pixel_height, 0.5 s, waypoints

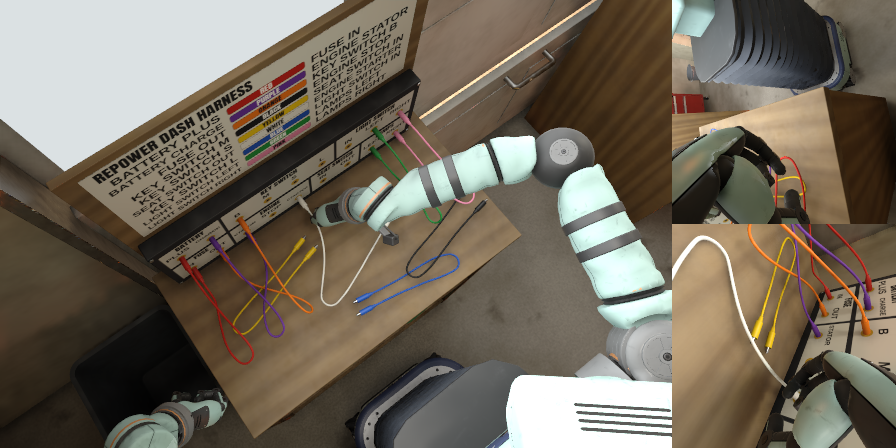R -7 1007 355, 7 87 49, -95 21 -23, 11, tips 15 23 91, 14 56 91, 5 37 62. L -237 931 3, -38 80 47, -91 -42 -2, 10, tips 14 -23 90, 14 -56 91, 5 -36 63. Base. Camera 1075, 0 95 31, 100 0 0

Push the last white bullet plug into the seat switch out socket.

R364210065509545512499t500500500i500501500m500500500 L196392144500500500500t500500500i499500500m500500500 B500500500
